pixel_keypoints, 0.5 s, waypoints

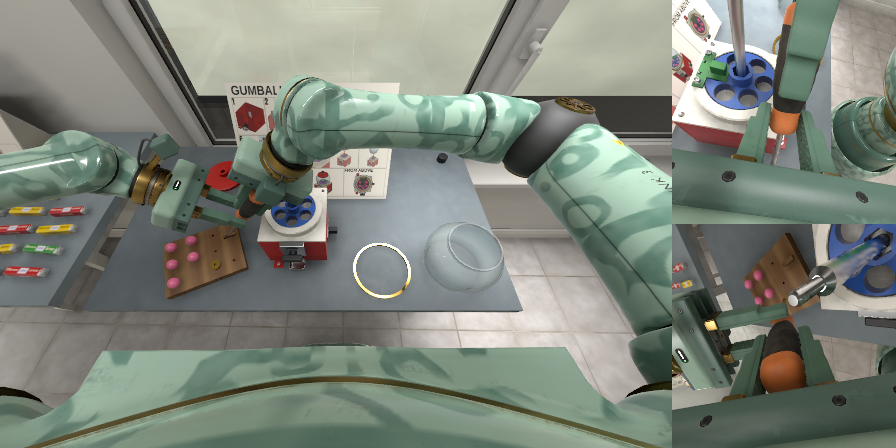R -151 -34 399, -61 42 67, 79 30 53, 29. L -180 -18 425, 80 31 51, -1 86 -50, 26. Base. Head 0 60. Camera 558, 0 -50 -86

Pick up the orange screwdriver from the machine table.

R444411501404464507425476494 L330448500401509484409462515 B500500500
